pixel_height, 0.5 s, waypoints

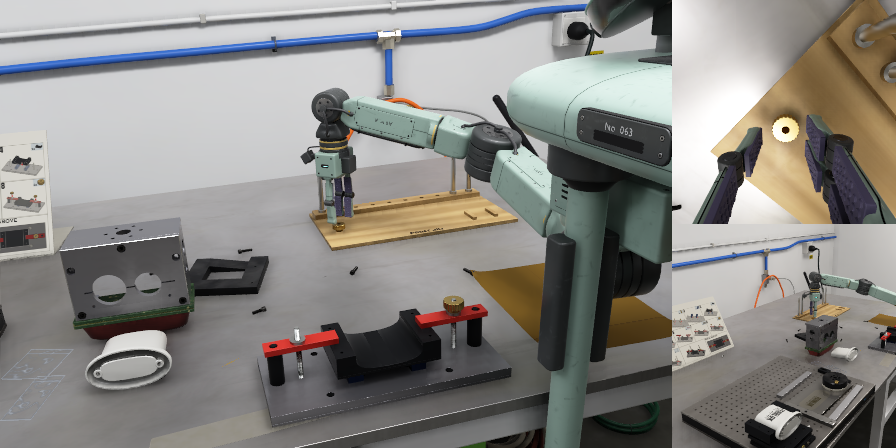R -24 461 1317, 0 100 0, 52 0 86, 42. Base. Camera 516, -2 35 94, 100 6 0

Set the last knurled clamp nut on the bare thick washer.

R338221029 B500500500
